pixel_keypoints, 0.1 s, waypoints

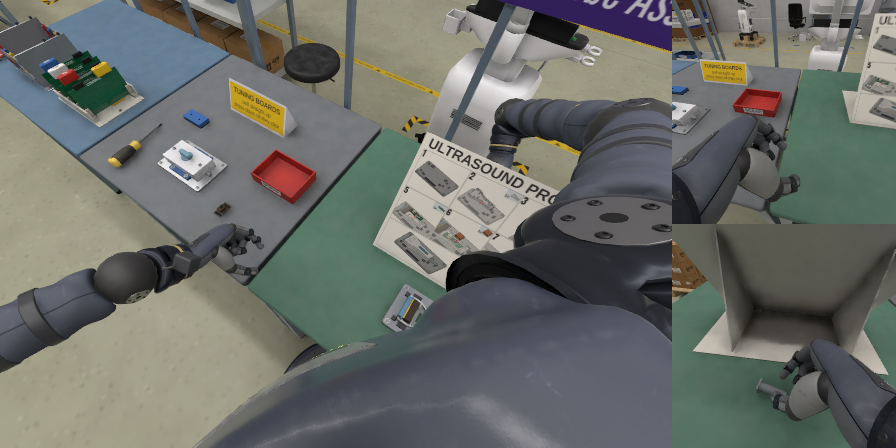R 421 -45 732, 37 74 56, -72 61 -33, 10, tips 15 29 124, 15 65 125, 6 43 74, -10 40 66, -22 39 59. L -166 68 582, 56 44 70, -10 87 -47, 25, tips 15 -19 125, 15 -74 125, 7 -44 74, -10 -40 66, -21 -39 60. Base. Head -28 61. Camera 666, 0 -48 -88

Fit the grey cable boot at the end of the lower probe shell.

R658423516663478513658485517t500500501i500500501m499500500r500501500l501500501 L367510500416565497421531503t500500500i500500500m499500500r500500500l500500500 B500500500 E502500
